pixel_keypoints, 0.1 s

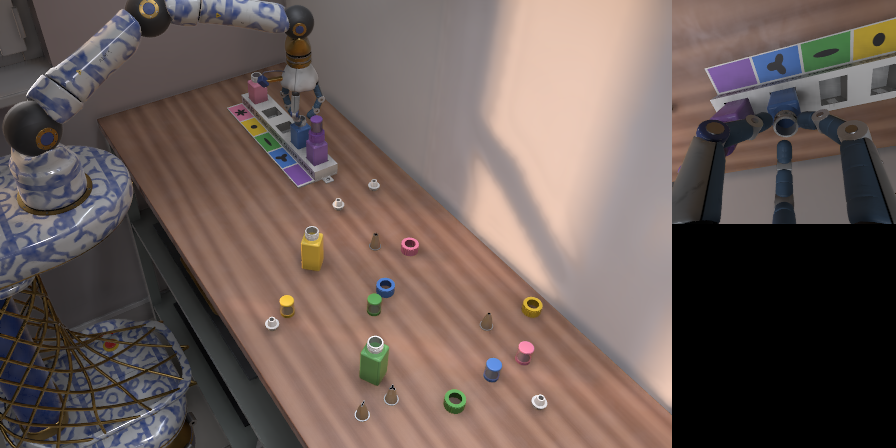R -89 -271 1736, -1 73 68, 20 -67 72, 31, tips 0 -22 146, 21 13 146, -20 12 146. Base. Camera 1110, 1 -73 -69

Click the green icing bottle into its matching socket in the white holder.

R463256476461332475466312479t500495501i503501501m497502501 B500500500
